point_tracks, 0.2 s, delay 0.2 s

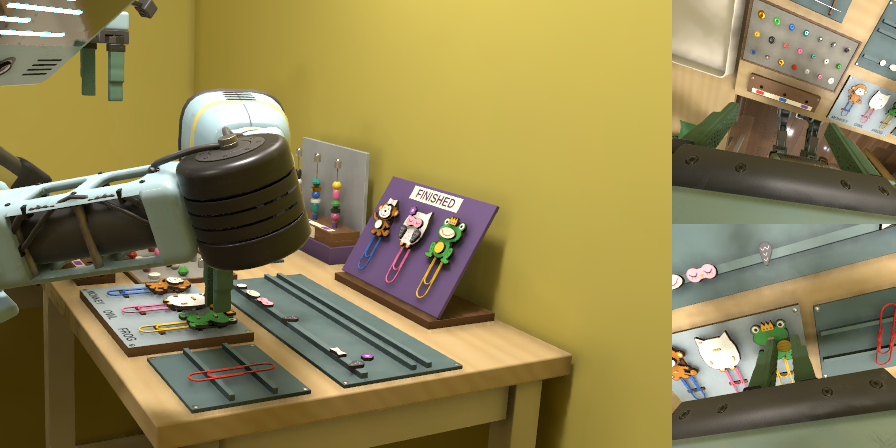R -145 92 1041, -4 98 21, 48 20 -85, 18. L -367 -209 1325, -5 98 20, 57 19 -80, 110. Base. Camera 346, 5 -98 -20
0: (217.9, 202.1, 1.016)
1: (211.2, 293.7, 1.057)
2: (222.4, 302.3, 1.024)
10: (100.3, 10.7, 1.301)
11: (115.6, 92.5, 1.273)
12: (86.6, 86.8, 1.377)
base: (0.000, 0.000, 0.000)

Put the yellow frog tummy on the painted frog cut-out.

0: (199.0, 205.7, 1.022)
1: (192.9, 296.9, 1.062)
2: (202.4, 304.8, 1.033)
10: (100.3, 10.7, 1.300)
11: (115.7, 92.5, 1.273)
12: (86.7, 86.8, 1.376)
